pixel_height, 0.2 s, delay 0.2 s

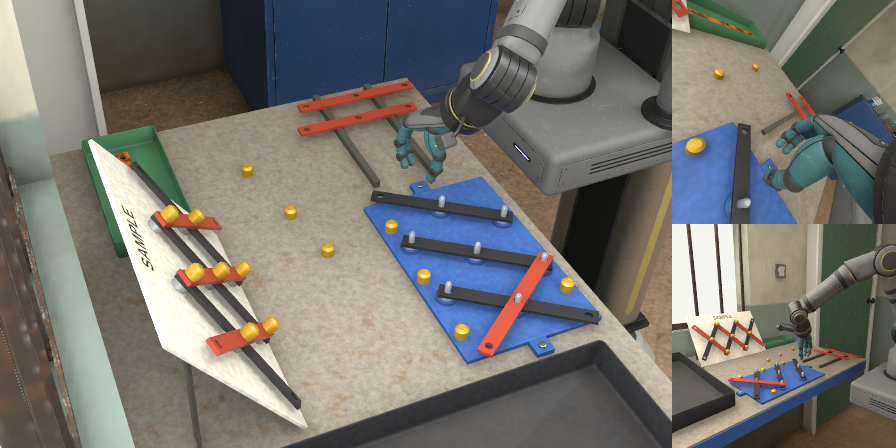R 129 775 997, -2 100 -3, -63 1 78, 32, tips 13 17 104, 20 61 105, 6 62 105. Base. Camera 830, 1 66 75, 100 -2 0

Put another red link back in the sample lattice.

R376119055502520498501t500500500i500500500m500500500 B500500500
